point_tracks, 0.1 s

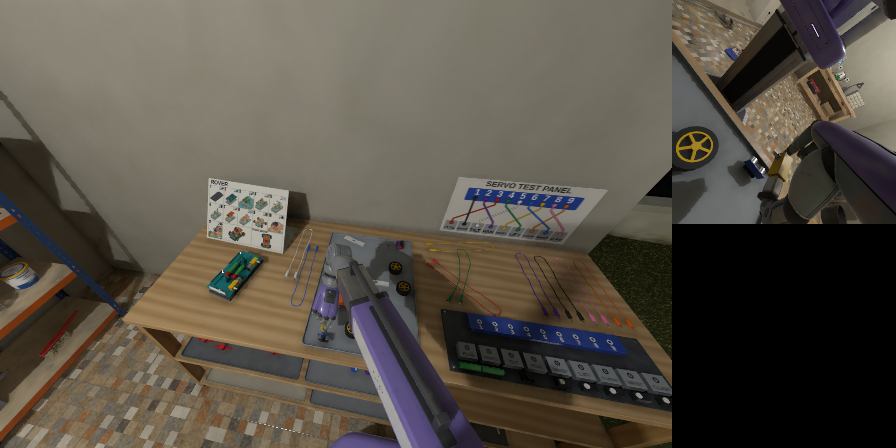R -36 317 821, -26 72 64, -7 65 -76, 35, tips 15 8 122, 15 83 123, 7 32 70, -8 28 65, -17 31 57. Base. Camera 1680, 0 -76 -65
0: (333.3, 299.8, 0.743)
1: (324.9, 311.0, 0.841)
2: (323.2, 326.6, 0.800)
3: (0.015, 0.008, 0.122)
4: (0.015, 0.083, 0.123)
5: (0.007, 0.032, 0.070)
6: (-0.008, 0.028, 0.065)
7: (-0.017, 0.031, 0.057)
base: (0.000, 0.000, 0.000)

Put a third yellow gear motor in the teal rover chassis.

0: (334.3, 299.8, 0.733)
1: (325.5, 313.4, 0.825)
2: (324.3, 324.9, 0.795)
3: (0.017, 0.032, 0.119)
4: (0.017, 0.062, 0.122)
5: (0.007, 0.033, 0.070)
6: (-0.009, 0.028, 0.062)
7: (-0.016, 0.031, 0.057)
